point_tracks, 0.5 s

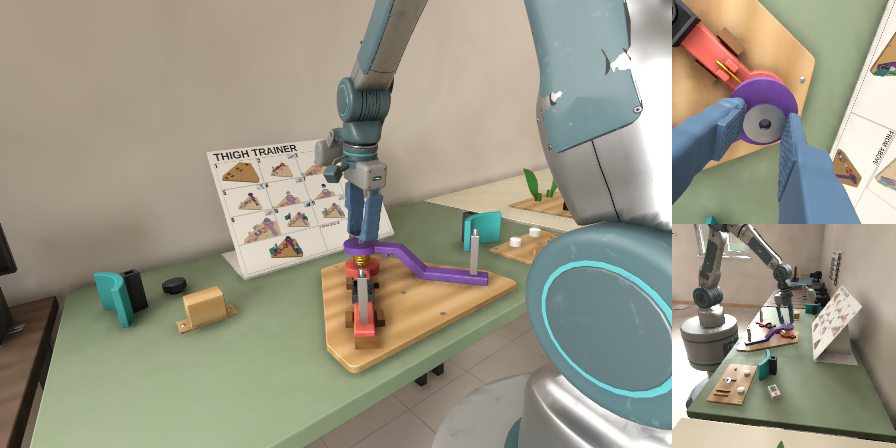R 42 7 714, -2 89 45, -47 -41 79, 36. Base. Camera 321, -7 -95 -29
0: (358.3, 170.1, 0.660)
1: (362.6, 232.2, 0.692)
2: (348.7, 220.9, 0.736)
base: (0.000, 0.000, 0.000)

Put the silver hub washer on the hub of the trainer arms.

0: (358.3, 175.1, 0.662)
1: (361.5, 235.7, 0.698)
2: (349.7, 226.0, 0.735)
